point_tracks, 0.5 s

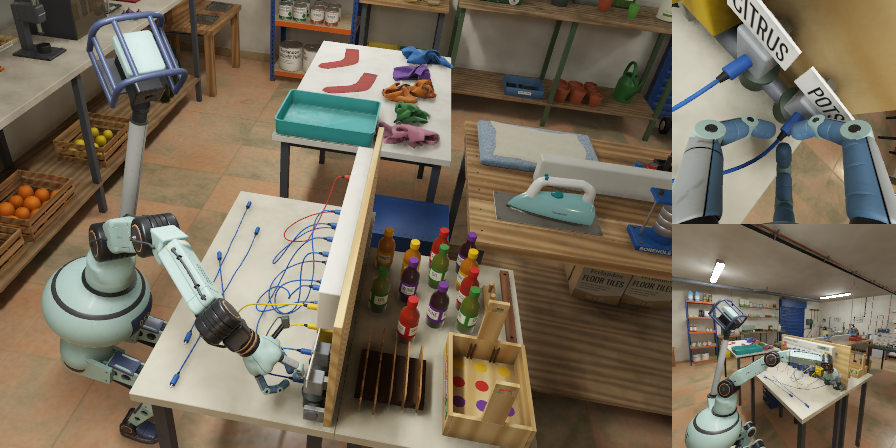R -101 360 1316, 58 62 52, 16 54 -83, 20, tips 0 -19 133, 15 8 132, -15 9 132. Base. Camera 1165, 8 -80 -60
0: (258.2, 351.4, 1.253)
1: (291.0, 370.8, 1.332)
2: (292.7, 383.8, 1.300)
3: (0.000, -0.019, 0.133)
4: (0.015, 0.008, 0.132)
5: (-0.015, 0.009, 0.132)
base: (0.000, 0.000, 0.000)

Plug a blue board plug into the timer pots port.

0: (256.4, 349.1, 1.245)
1: (289.5, 368.7, 1.324)
2: (291.2, 381.8, 1.291)
3: (0.000, -0.018, 0.132)
4: (0.016, 0.009, 0.133)
